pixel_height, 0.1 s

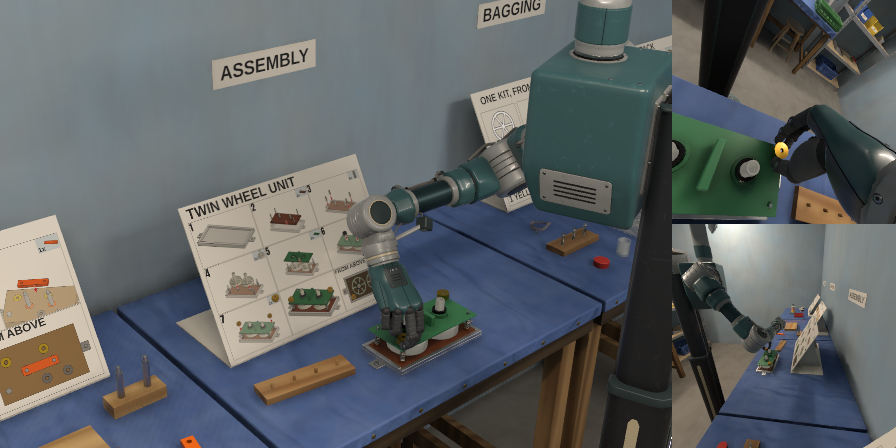R 128 913 1378, 1 100 1, 43 0 -90, 18, tips 15 29 124, 24 62 126, 6 62 125, -9 40 61, -21 40 55. Base. Camera 980, 0 45 89, 100 -1 0

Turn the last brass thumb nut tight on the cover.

R403336067500559501485t500507498i500497499m500498499r499500498l500500499 B500500500
